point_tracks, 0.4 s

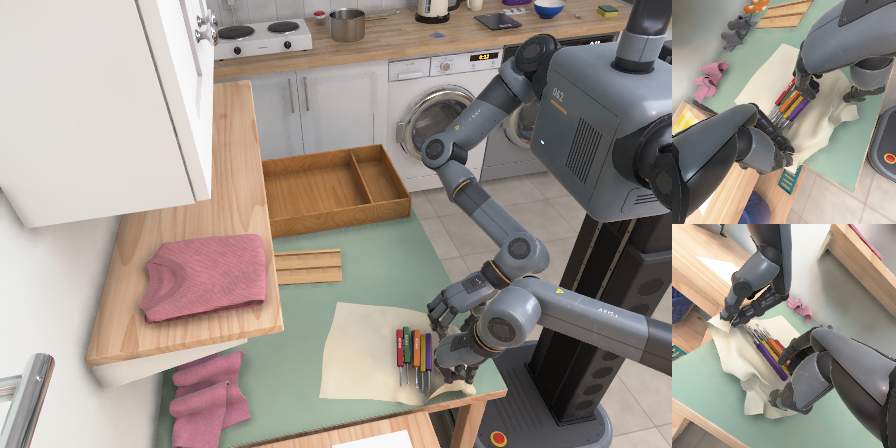R 251 224 1003, -14 79 60, -96 5 -28, 40, tips 16 19 123, 26 75 125, 6 75 125, -15 75 121. L 246 292 905, 30 79 53, 88 -1 -48, 0, tips 14 -39 124, 24 -49 125, 6 -51 127, -14 -42 56. Base. Camera 1699, -5 -77 -64
0: (469.7, 288.4, 0.931)
1: (464.7, 326.4, 1.012)
2: (440.0, 329.6, 0.995)
3: (0.016, 0.019, 0.123)
4: (0.026, 0.075, 0.125)
5: (0.006, 0.075, 0.125)
6: (-0.015, 0.075, 0.121)
10: (452.7, 332.7, 0.841)
11: (468.2, 375.1, 0.900)
12: (457.7, 373.6, 0.910)
13: (0.014, -0.039, 0.124)
14: (0.024, -0.049, 0.125)
15: (0.006, -0.051, 0.127)
16: (-0.014, -0.042, 0.056)
base: (0.000, 0.000, 0.000)

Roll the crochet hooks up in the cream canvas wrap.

0: (474.5, 294.4, 0.930)
1: (466.1, 332.8, 1.009)
2: (441.9, 335.3, 0.990)
3: (0.017, 0.019, 0.124)
10: (452.8, 332.7, 0.841)
11: (468.3, 375.1, 0.900)
12: (457.8, 373.6, 0.909)
13: (0.019, -0.059, 0.117)
14: (0.023, -0.039, 0.120)
15: (0.006, -0.040, 0.120)
16: (-0.013, -0.042, 0.057)
